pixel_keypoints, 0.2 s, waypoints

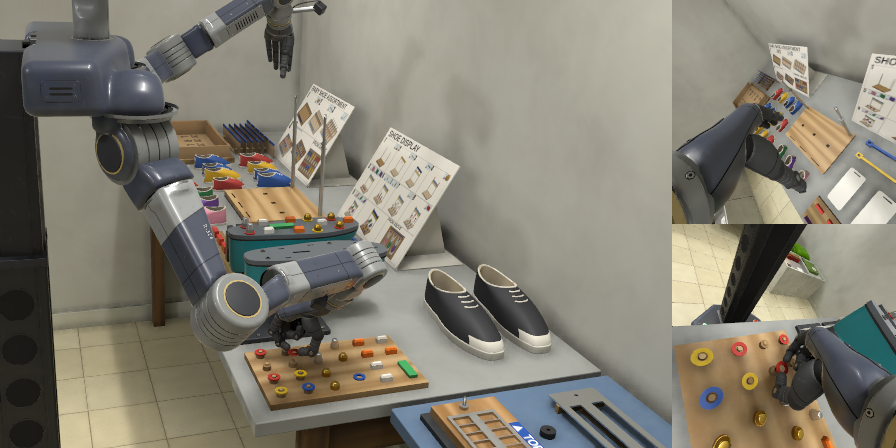R -78 242 1493, -9 93 35, -88 -24 41, 8, tips 18 29 107, 18 62 109, 6 43 68, -10 41 60, -22 40 55. L -133 -399 2075, -6 94 33, -1 33 -94, 96, tips 15 12 123, 21 -106 124, 4 -106 125, -13 -107 122, -28 -104 102. Base. Camera 753, 6 -94 -33

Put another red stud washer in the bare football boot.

R467578504468667505458662504t500502498i501496498m500500501r500500500l500500500 L450199500446275500450265500 B500500500
